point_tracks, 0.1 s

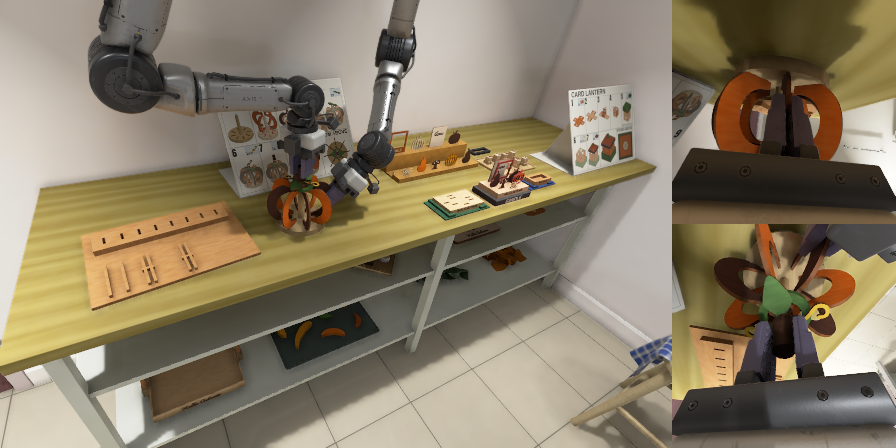R -83 -132 855, -7 81 59, 84 36 -39, 20. L -19 -68 930, -69 68 24, 30 58 -76, 4. Base. Camera 555, 7 -81 -59
0: (301.7, 120.1, 0.785)
1: (294.1, 166.0, 0.863)
2: (307.6, 171.1, 0.847)
10: (360.0, 164.4, 0.901)
11: (329.1, 199.7, 0.921)
12: (326.5, 195.0, 0.939)
base: (0.000, 0.000, 0.000)

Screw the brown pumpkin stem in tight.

0: (301.9, 120.0, 0.784)
1: (295.5, 166.3, 0.861)
2: (306.5, 170.6, 0.848)
10: (360.1, 164.5, 0.901)
11: (329.0, 199.5, 0.922)
12: (326.7, 195.2, 0.939)
